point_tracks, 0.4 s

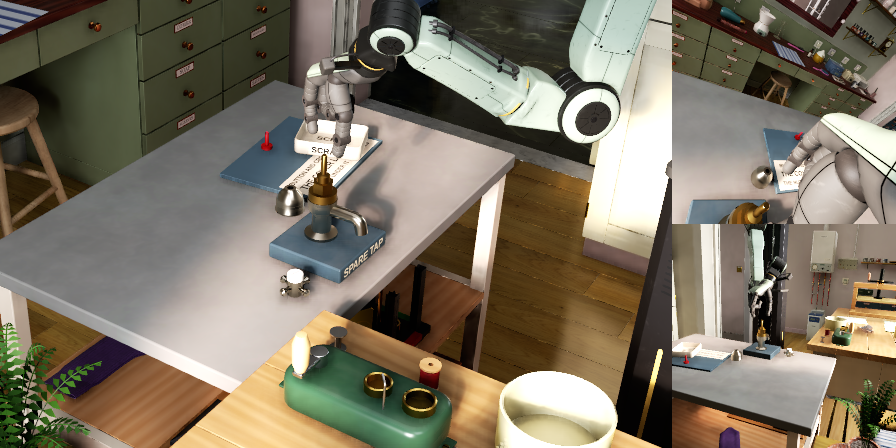R -17 -142 1793, -10 86 50, -48 -48 73, 42, tips 19 14 149, 19 98 150, 8 52 90, -13 49 79. Base. Camera 1029, 5 -85 -52
0: (332.0, 64.3, 1.733)
1: (333.5, 142.4, 1.770)
2: (315.2, 125.9, 1.815)
3: (0.019, 0.014, 0.149)
4: (0.019, 0.098, 0.150)
5: (0.008, 0.052, 0.090)
6: (-0.013, 0.049, 0.079)
base: (0.000, 0.000, 0.000)

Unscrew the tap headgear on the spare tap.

0: (333.6, 65.8, 1.728)
1: (335.0, 144.3, 1.764)
2: (317.6, 127.6, 1.811)
3: (0.019, 0.013, 0.149)
5: (0.008, 0.052, 0.089)
6: (-0.013, 0.048, 0.079)
